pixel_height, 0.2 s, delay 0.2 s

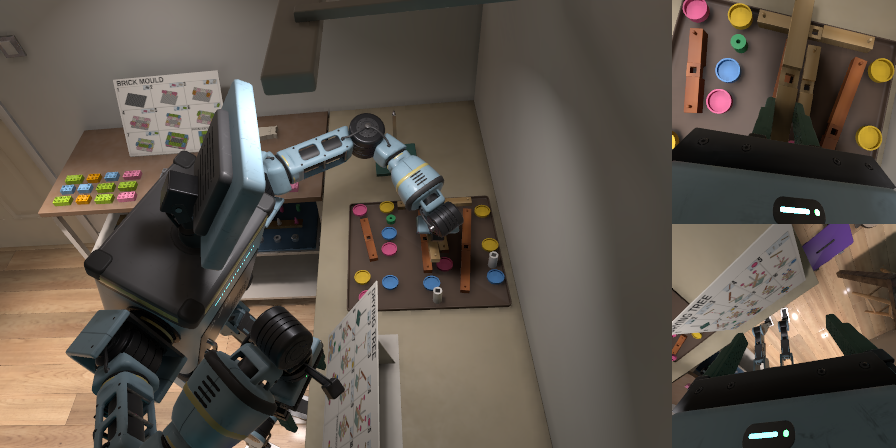R -163 871 367, 0 100 0, -40 0 -92, 110. L 135 1178 980, -9 83 55, 99 11 0, 25. Base. Camera 1274, -9 75 66, 99 12 0

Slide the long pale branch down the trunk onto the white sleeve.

R305393403 L434196129499499497491
